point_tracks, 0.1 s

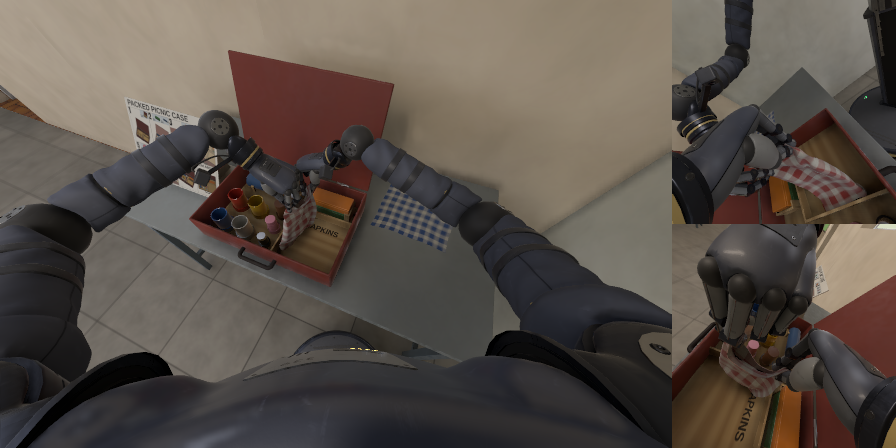R -85 -98 647, -17 60 79, -88 -45 16, 0, tips 14 40 125, 25 48 125, 6 50 126, -10 43 56, -22 42 51. L -118 -48 575, 14 51 85, -91 -27 32, 0, tips 14 -41 124, 25 -48 125, 6 -42 123, -10 -43 56, -22 -42 51. Base. Head -3 58. Camera 727, 0 -53 -85
0: (308.7, 154.5, 0.553)
1: (308.6, 190.7, 0.646)
2: (302.7, 187.7, 0.649)
3: (0.014, 0.040, 0.125)
4: (0.025, 0.048, 0.125)
5: (0.006, 0.050, 0.126)
6: (-0.010, 0.043, 0.056)
7: (-0.022, 0.042, 0.051)
10: (271.2, 171.3, 0.473)
11: (285.9, 203.4, 0.578)
12: (292.5, 205.3, 0.572)
13: (0.014, -0.041, 0.124)
14: (0.025, -0.048, 0.125)
15: (0.006, -0.042, 0.123)
16: (-0.010, -0.043, 0.056)
17: (-0.022, -0.042, 0.051)
base: (0.000, 0.000, 0.000)
head: (-0.053, 1.013)

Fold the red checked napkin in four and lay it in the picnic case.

0: (313.6, 158.7, 0.557)
1: (313.1, 194.2, 0.649)
2: (307.2, 191.2, 0.653)
3: (0.020, 0.077, 0.105)
4: (0.018, 0.031, 0.117)
5: (0.004, 0.030, 0.114)
6: (-0.010, 0.042, 0.056)
7: (-0.021, 0.041, 0.052)
10: (277.6, 177.1, 0.476)
11: (290.9, 207.7, 0.582)
12: (297.6, 209.7, 0.576)
13: (0.019, -0.073, 0.106)
14: (0.018, -0.032, 0.116)
15: (0.004, -0.031, 0.115)
16: (-0.010, -0.042, 0.056)
17: (-0.021, -0.041, 0.051)
head: (-0.053, 1.011)
